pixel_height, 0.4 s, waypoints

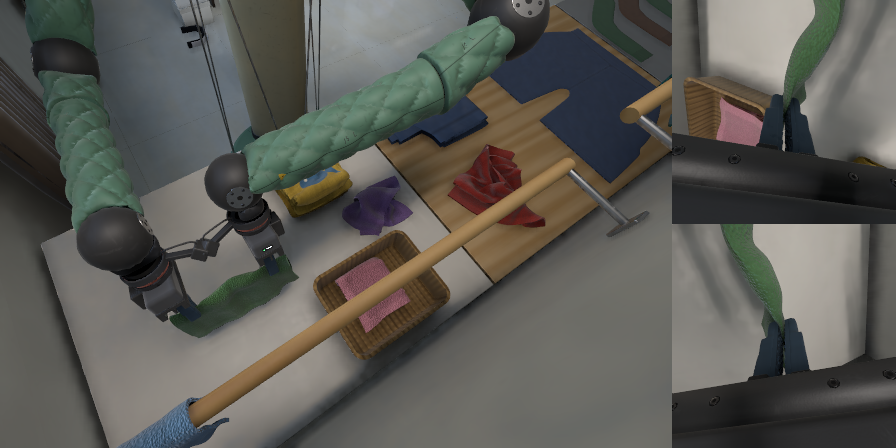R -229 637 114, 24 92 -30, 50 -38 -78, 5. L -93 638 202, 17 92 -34, -50 38 78, 5. Base. Camera 798, 5 91 42, 100 -5 0

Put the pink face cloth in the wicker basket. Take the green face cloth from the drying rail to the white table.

R192311152501500501495 L271266151501500501495
